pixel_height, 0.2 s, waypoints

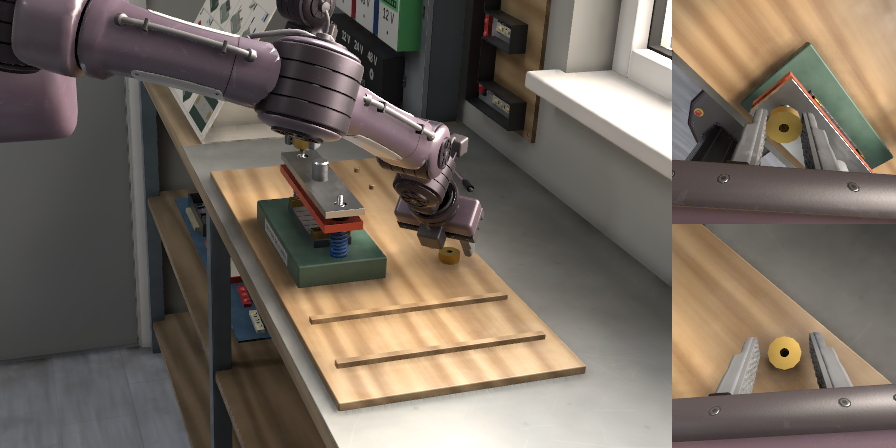R 187 657 1400, 28 74 61, 91 0 -41, 46. L -33 547 1524, 0 100 0, 89 0 -46, 30. Base. Camera 698, 1 41 91, 100 -3 0

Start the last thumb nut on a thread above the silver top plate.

R449248032500500499500 L302139149501501500470 B499500500
